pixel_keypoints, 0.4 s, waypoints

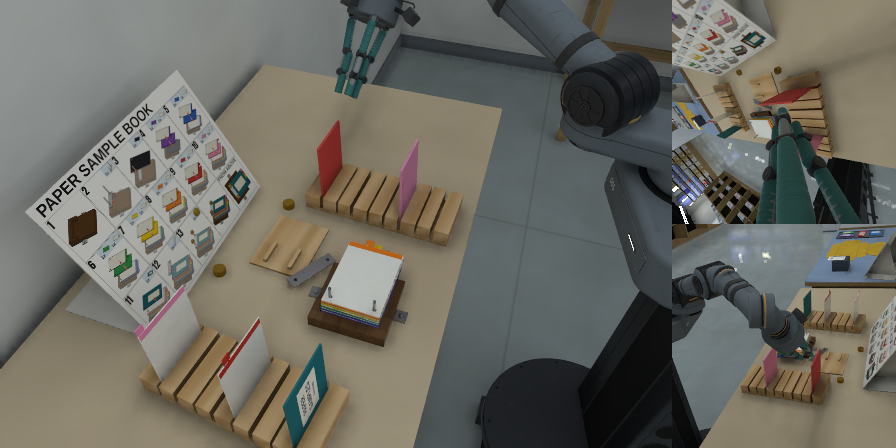R 25 -270 1118, -31 93 19, -10 -23 97, 23. Base. Camera 832, 0 -70 -72

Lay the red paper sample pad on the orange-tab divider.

R525231519508318522505317521 B500500500
